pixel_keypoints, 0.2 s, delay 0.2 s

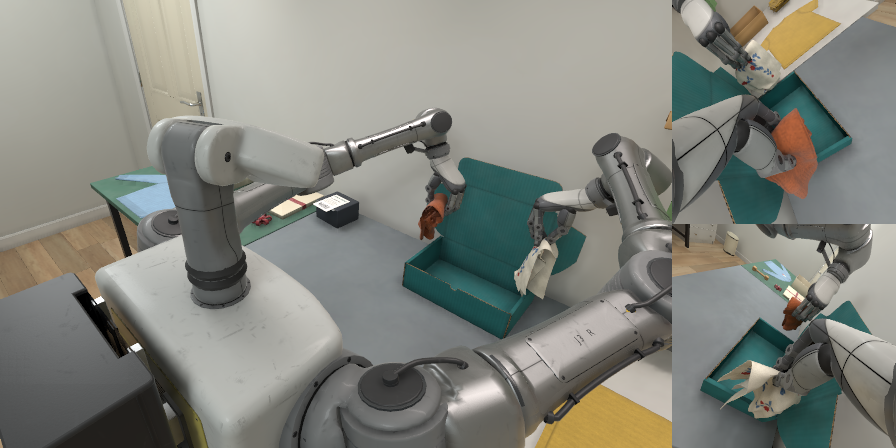R 473 37 894, -7 83 56, -73 -43 54, 0, tips 16 38 135, 25 51 135, 9 53 136, -11 51 132. L 279 -40 1065, -16 77 62, -71 -52 47, 19, tips 15 -31 135, 25 -68 136, 7 -62 136, -12 -60 132. Base. Camera 724, 1 -86 -51

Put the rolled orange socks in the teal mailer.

R722455500t505537483i494482491m497489494r500501500 L623429486604481484611487490t501497499i500500500m500502499r500501500 B500500500
